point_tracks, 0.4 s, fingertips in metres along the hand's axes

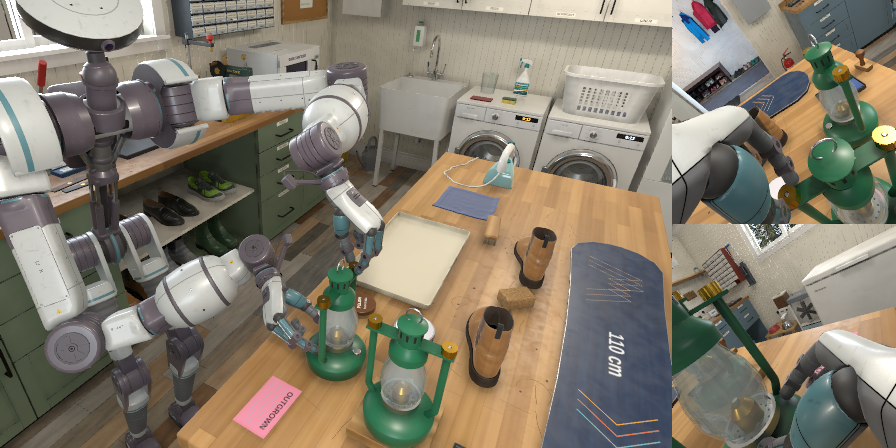R -44 250 995, 80 60 0, -34 46 -82, 32, tips 28 22 153, 26 94 155, 9 54 91. L 41 78 949, -4 86 51, -87 -28 40, 2, tips 11 -42 153, 35 -73 156, 9 -55 87. Base. Camera 772, 4 -86 -50
0: (272.4, 302.7, 0.995)
1: (319.8, 327.5, 1.016)
2: (310.9, 343.0, 0.974)
3 thumb: (0.028, 0.022, 0.153)
4 index: (0.026, 0.094, 0.155)
5 middle: (0.009, 0.054, 0.091)
10: (358.2, 210.4, 0.888)
11: (349.8, 258.1, 0.954)
12: (359.0, 261.3, 0.945)
13 thumb: (0.011, -0.042, 0.153)
14 index: (0.035, -0.073, 0.156)
15 middle: (0.009, -0.055, 0.087)
base: (0.000, 0.000, 0.000)

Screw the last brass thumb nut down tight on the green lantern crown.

0: (273.6, 307.4, 0.999)
1: (320.2, 332.3, 1.023)
2: (311.3, 348.3, 0.980)
3 thumb: (0.021, 0.022, 0.153)
4 index: (0.022, 0.095, 0.155)
5 middle: (0.009, 0.054, 0.090)
10: (359.5, 212.1, 0.889)
11: (351.4, 259.7, 0.954)
12: (359.7, 262.7, 0.946)
13 thumb: (0.003, -0.043, 0.153)
14 index: (0.041, -0.072, 0.156)
